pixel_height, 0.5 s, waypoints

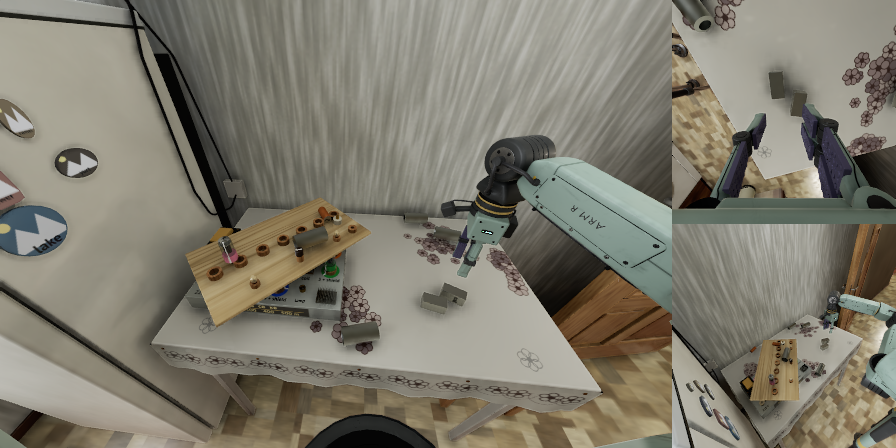R 296 386 354, 0 100 0, 43 0 90, 46. Base. Head 20 38. Camera 564, 0 62 79, 100 0 0

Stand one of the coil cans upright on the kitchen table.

R471260175500568500500 B500500500
